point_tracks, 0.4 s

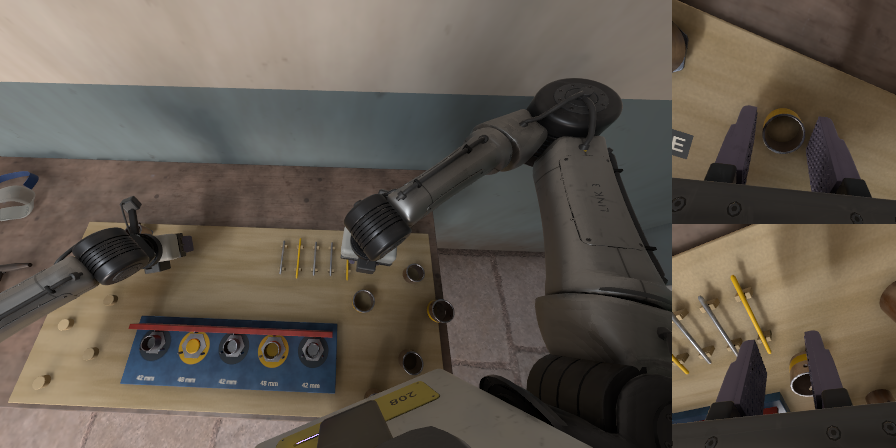R 60 68 497, 1 36 93, 99 15 -6, 35. L -389 53 566, -7 -1 100, 99 -15 6, 43. Base. Head -19 69. Camera 585, 0 -36 -93
0: (370.6, 237.5, 0.385)
1: (350.3, 252.6, 0.499)
2: (375.5, 256.6, 0.495)
10: (137.1, 250.9, 0.446)
11: (189.1, 242.5, 0.568)
12: (162.4, 246.6, 0.564)
base: (0.000, 0.000, 0.000)
head: (-0.331, 1.201)

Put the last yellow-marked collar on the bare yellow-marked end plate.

0: (370.4, 237.2, 0.385)
1: (350.1, 252.3, 0.499)
2: (375.4, 256.4, 0.495)
10: (129.4, 226.5, 0.437)
11: (184.9, 241.6, 0.551)
12: (157.4, 245.8, 0.547)
